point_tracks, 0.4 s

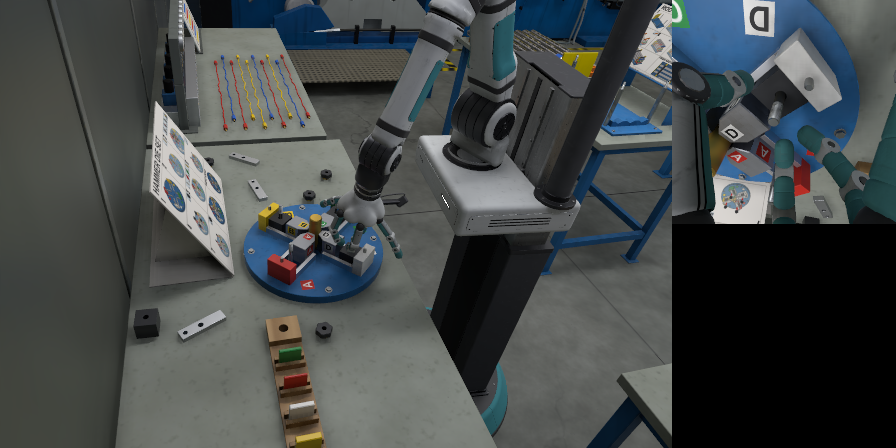R 34 37 1133, -22 71 67, -58 46 -67, 45, tips 0 -51 146, 112 -36 129, 12 17 146, -12 17 146, -112 -36 129. Base. Camera 835, 8 -78 -62
0: (362.3, 201.4, 1.052)
1: (356.9, 232.2, 1.155)
2: (341.4, 245.6, 1.111)
3: (0.000, -0.051, 0.146)
4: (0.112, -0.036, 0.129)
5: (0.012, 0.017, 0.146)
6: (-0.012, 0.017, 0.146)
7: (-0.112, -0.036, 0.129)
base: (0.000, 0.000, 0.000)

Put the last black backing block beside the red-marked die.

0: (362.3, 199.8, 1.048)
1: (357.0, 230.8, 1.151)
2: (341.4, 244.3, 1.107)
3: (0.000, -0.052, 0.147)
7: (-0.112, -0.036, 0.130)
